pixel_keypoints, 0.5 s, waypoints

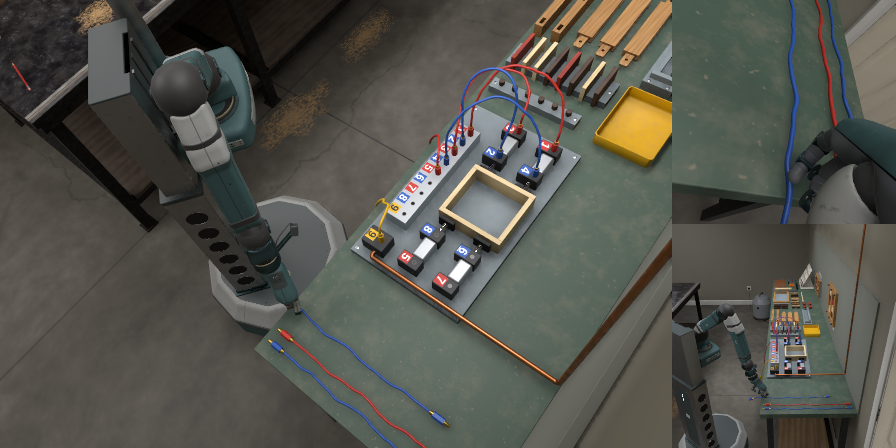R -109 172 1386, 9 28 95, 35 89 -30, 36, tips 15 12 113, 15 82 113, 6 43 74. Base. Camera 2100, -16 -47 -87

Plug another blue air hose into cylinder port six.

R443585505449584504455612506t500500500i500499500m500500500
